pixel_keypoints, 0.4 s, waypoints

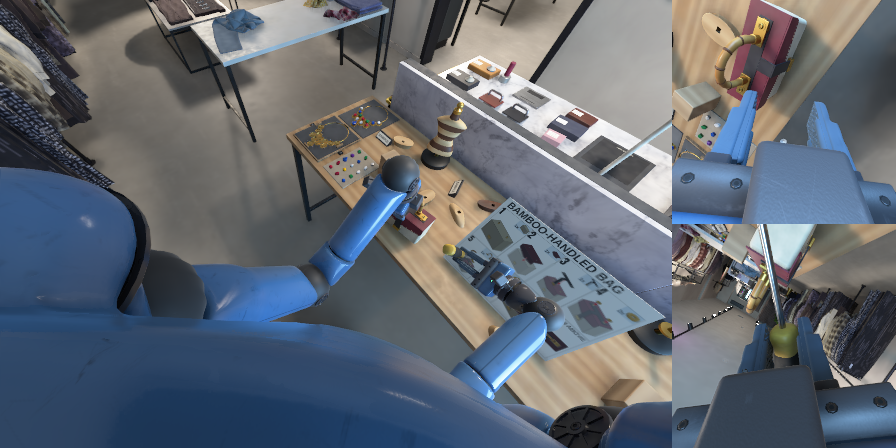R 373 93 728, -48 -51 71, -50 83 26, 26. L 198 -48 707, 30 24 92, -51 86 -6, 50. Base. Head 18 60. Camera 1719, 0 -50 -87

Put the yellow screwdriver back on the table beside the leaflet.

R685643454645595487641604477 L542453558539489549549460554 B500500500 E499500
